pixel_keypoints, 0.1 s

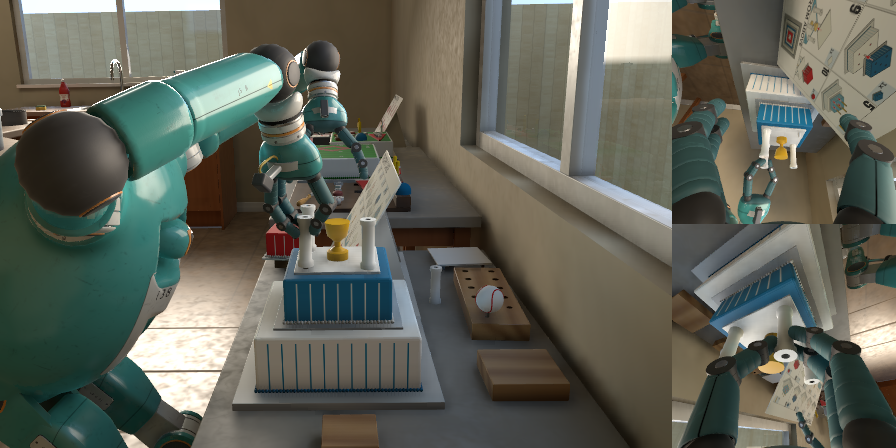R -45 2 890, 16 82 55, -91 -10 41, 9, tips 0 -14 145, 12 13 146, -12 11 147. L -19 -98 1161, 5 98 -18, 100 -4 7, 126, tips 0 73 145, 12 -71 146, -12 -71 146. Base. Camera 474, -2 -97 -26

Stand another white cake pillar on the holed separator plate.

R451401501474508503462505499t500507497i500496499m500492497 L487334500t500500501i500500500m500500500
